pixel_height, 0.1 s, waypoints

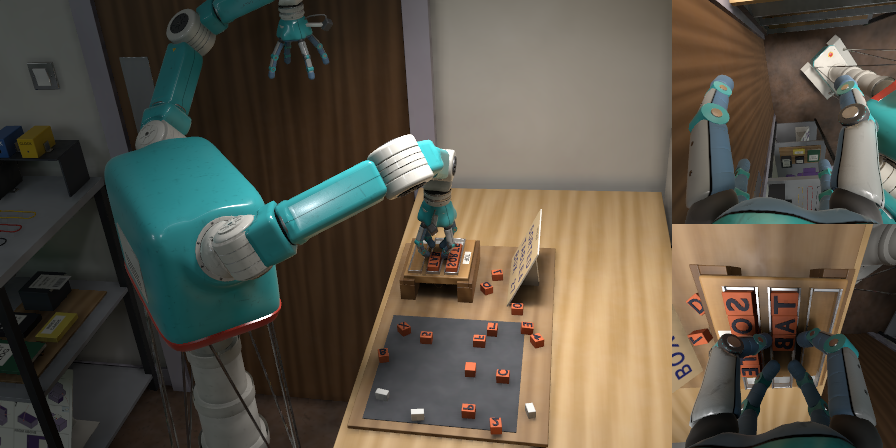R 119 997 1587, -5 100 5, -53 -7 84, 28, tips 0 -26 123, 28 0 123, 0 15 119, -16 0 119. L -165 674 1962, 0 100 0, 44 0 -90, 126, tips 0 73 123, 73 0 123, 0 -73 123, -73 0 123. Base. Camera 1092, -5 50 87, 99 11 0

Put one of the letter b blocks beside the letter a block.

R436244102501500501503t500498500i501500500m500501500r499500500 L298066418500500500500 B500500500
